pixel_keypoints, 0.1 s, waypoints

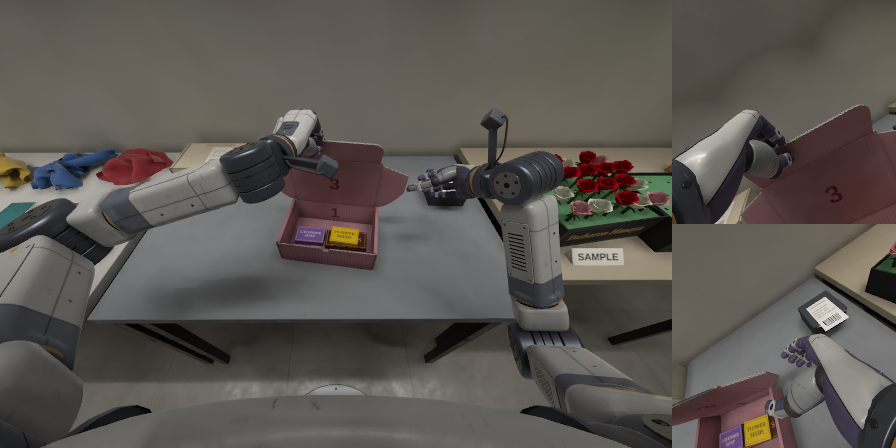R 201 -98 558, -76 12 64, 57 -35 75, 71, tips 15 4 125, 21 90 126, 4 90 125, -12 90 122, -28 92 108. L -38 -176 509, 27 0 96, -12 99 3, 0, tips 16 -39 124, 21 -50 126, 3 -49 125, -12 -50 122, -28 -52 110. Base. Head 0 50. Camera 562, 0 -65 -76

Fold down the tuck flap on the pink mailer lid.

R636419505574445500586432509t500500500i500500500m500501500r500500500l500500500 L457376530482397522483384516t505462477i498524488m502512493r501507497l502505498 B500499500 E499500
